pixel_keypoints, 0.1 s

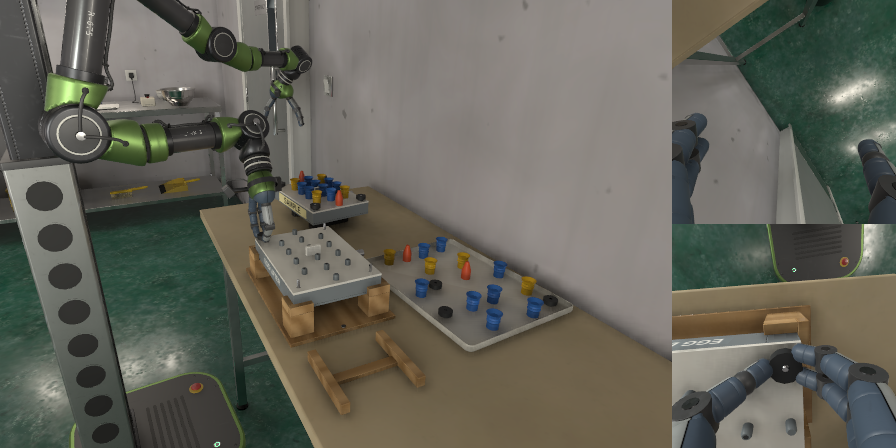R -169 22 1037, -2 90 43, -44 -39 81, 17, tips 0 -18 144, 12 15 146, -12 16 146. L -205 -395 1707, -1 92 39, -98 -8 16, 126, tips 0 75 145, 12 -74 147, -12 -74 147. Base. Camera 535, 1 -92 -38

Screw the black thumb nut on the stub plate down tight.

R425436499429512504426506494t500499500i500499500m500499500 L445297500 B500500500
